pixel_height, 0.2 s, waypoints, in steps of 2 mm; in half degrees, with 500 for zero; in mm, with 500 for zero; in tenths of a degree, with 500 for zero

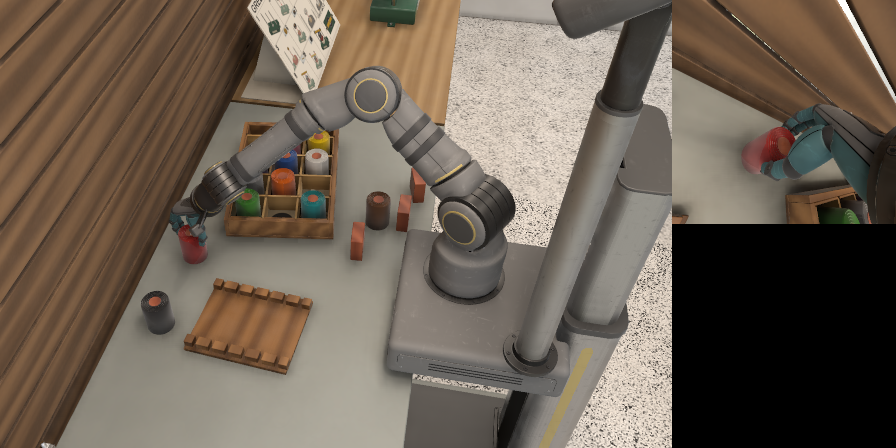R -294 1016 968, 0 100 0, -82 0 57, 46, tips 13 10 105, 18 68 105, 3 69 105. Base. Camera 1878, 0 71 70, 100 0 0

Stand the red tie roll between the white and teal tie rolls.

R191222447500500500485t501517498i499489499m500492499 B500500500
